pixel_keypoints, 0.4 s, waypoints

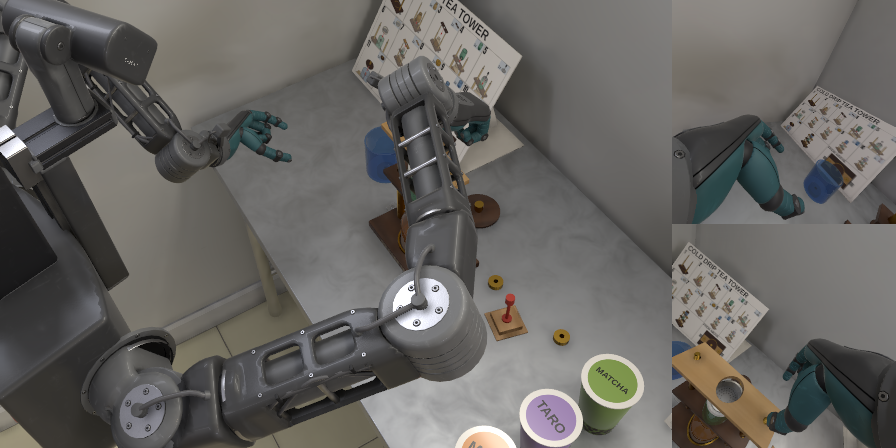R 192 -124 1214, 8 61 79, 79 -53 33, 33, tips 15 14 124, 15 81 125, 6 44 75, -10 41 66. L -101 -158 1434, 85 23 47, 13 77 -63, 47, tips 15 -4 124, 16 -89 126, 6 -44 74, -10 -40 66. Base. Camera 2010, -8 -62 -78

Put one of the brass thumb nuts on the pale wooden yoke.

R657368511642460508659432511t500500500i500496500m500499501r500500500 L388346499448392501445358498t500500500i500500500m500500500r500500500 B500500500
